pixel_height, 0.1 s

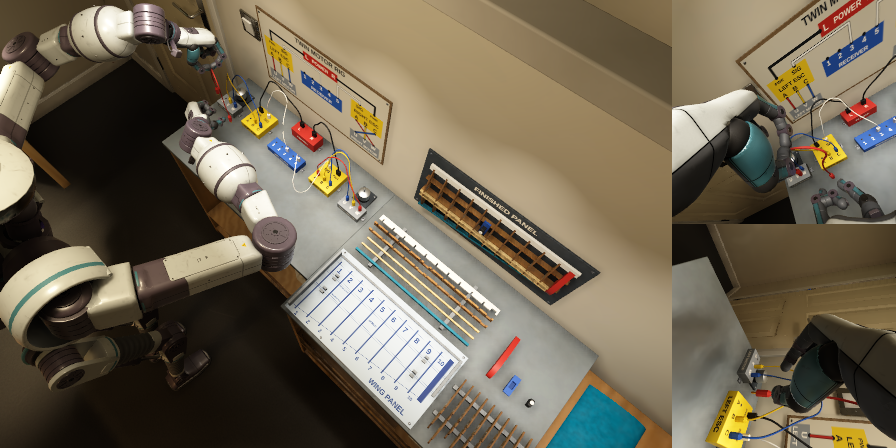R -427 1268 1031, 45 66 60, -72 -14 68, 14, tips 22 34 153, 23 82 155, 8 55 92. L -412 1090 1078, 0 100 -1, -70 -1 -72, 0, tips 29 -50 134, 35 -65 135, 9 -56 79. Base. Camera 1421, -1 90 43, 100 1 0

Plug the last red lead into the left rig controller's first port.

R220116139503500504499t500499500i500500500m500500500 L209066331500500500501t497486491i494511493m500500500 B500500500
